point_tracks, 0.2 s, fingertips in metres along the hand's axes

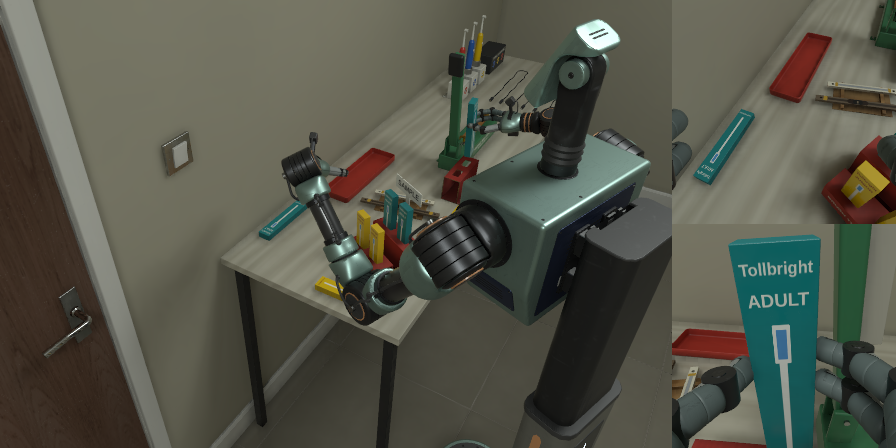R 441 -324 1856, -84 -11 53, 48 -61 63, 35, tips 0 -26 145, 12 25 147, -12 26 147. L -47 -142 1503, 12 -8 99, 98 17 -10, 122, tips 0 70 145, 12 -69 147, -12 -69 147. Base. Camera 1130, 0 -79 -61
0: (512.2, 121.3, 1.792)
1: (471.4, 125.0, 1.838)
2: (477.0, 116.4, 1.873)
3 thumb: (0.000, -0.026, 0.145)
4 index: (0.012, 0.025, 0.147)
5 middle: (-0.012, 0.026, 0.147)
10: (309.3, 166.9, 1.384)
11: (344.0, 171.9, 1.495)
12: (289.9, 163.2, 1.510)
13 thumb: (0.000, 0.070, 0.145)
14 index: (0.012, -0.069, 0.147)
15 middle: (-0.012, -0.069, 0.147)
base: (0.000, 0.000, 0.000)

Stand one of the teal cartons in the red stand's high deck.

0: (512.8, 123.6, 1.802)
1: (473.2, 123.9, 1.855)
2: (477.9, 118.9, 1.881)
3 thumb: (0.000, -0.015, 0.143)
4 index: (0.012, 0.016, 0.145)
5 middle: (-0.012, 0.018, 0.145)
10: (309.4, 166.9, 1.384)
11: (344.1, 171.9, 1.495)
12: (289.8, 163.2, 1.510)
13 thumb: (0.000, 0.071, 0.145)
15 middle: (-0.012, -0.070, 0.147)
